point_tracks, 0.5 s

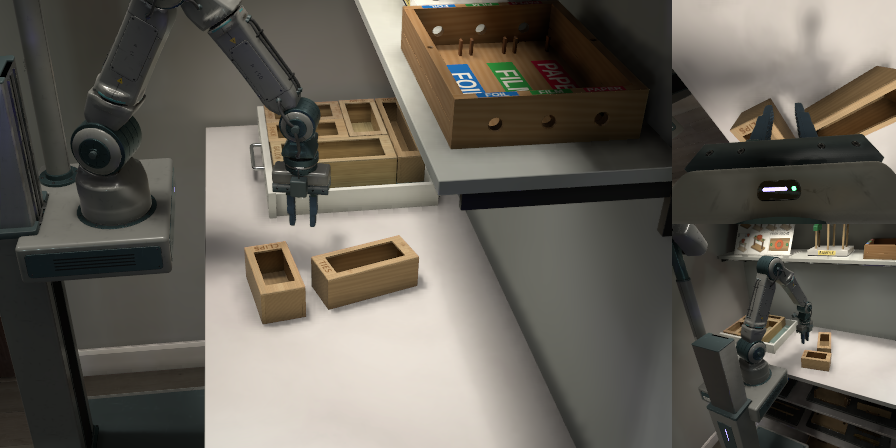R -68 -10 1814, 0 84 54, 99 6 -10, 31. Base. Camera 1081, 0 -84 -54
0: (300.3, 166.5, 1.749)
1: (289.6, 217.3, 1.817)
2: (314.2, 218.7, 1.811)
base: (0.000, 0.000, 0.000)

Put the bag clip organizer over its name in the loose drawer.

0: (289.6, 189.6, 1.681)
1: (278.8, 244.1, 1.741)
2: (304.2, 240.8, 1.750)
